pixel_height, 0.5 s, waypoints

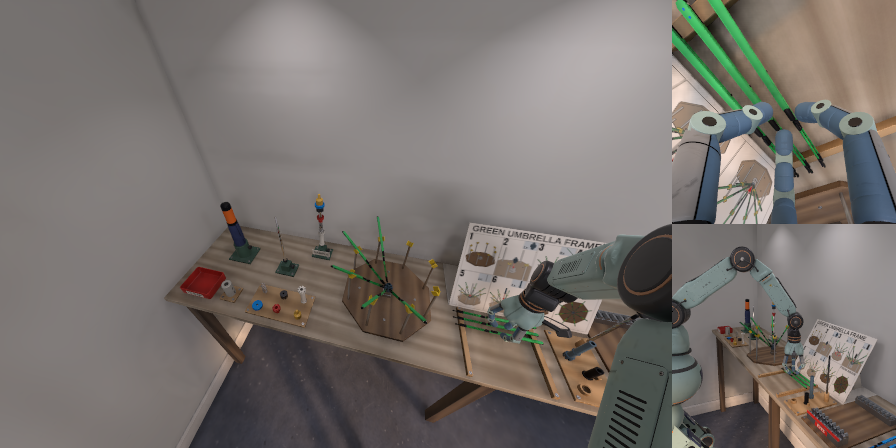R 511 696 300, 0 100 0, -96 0 -27, 24, tips 0 -21 146, 17 10 146, -17 10 146. Base. Camera 740, 0 67 75, 100 0 0

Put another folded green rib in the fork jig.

R498331018500500500501t500499500i500500500m499501500 B500500500
